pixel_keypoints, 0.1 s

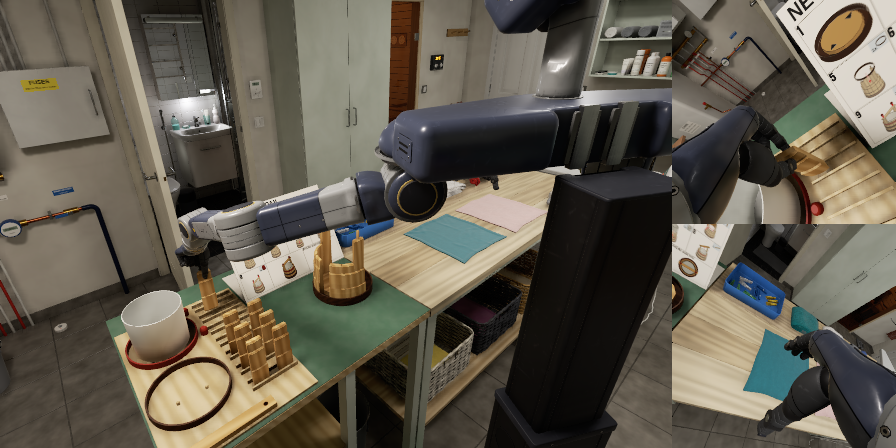R 452 -136 1156, 4 89 45, -49 -37 79, 96, tips 15 -12 123, 21 106 124, 4 106 125, -13 107 122, -28 104 102. L -389 141 1080, 3 89 46, 61 34 -71, 1, tips 15 -34 124, 16 -57 125, 6 -44 66, -10 -41 58, -21 -41 52. Base. Camera 1645, -4 -89 -45

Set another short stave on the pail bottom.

R647378500 L369507492376563497376559491t501491497i501509497m500500497r500499498l500499498 B500500500
